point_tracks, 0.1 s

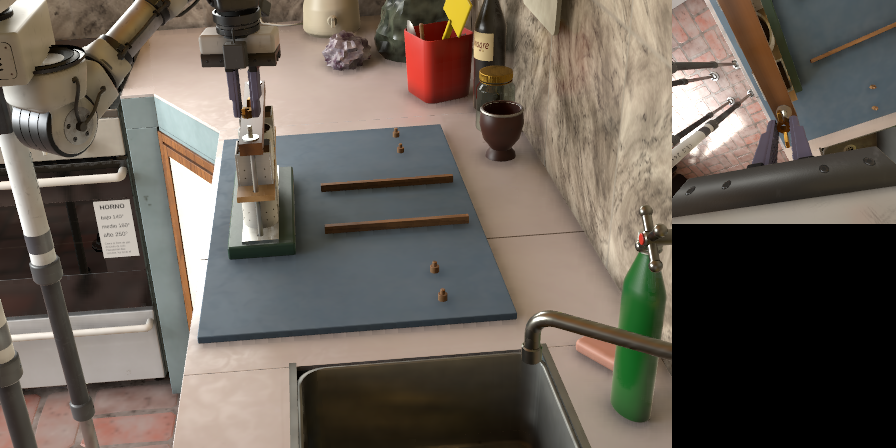R -135 -176 1401, 6 88 47, 99 0 -12, 17. Base. Camera 767, -6 -88 -48
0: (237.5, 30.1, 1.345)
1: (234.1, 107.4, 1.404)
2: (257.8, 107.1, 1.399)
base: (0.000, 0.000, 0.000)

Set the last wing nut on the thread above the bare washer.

0: (238.1, 35.4, 1.348)
1: (237.2, 112.3, 1.407)
2: (255.7, 112.1, 1.403)
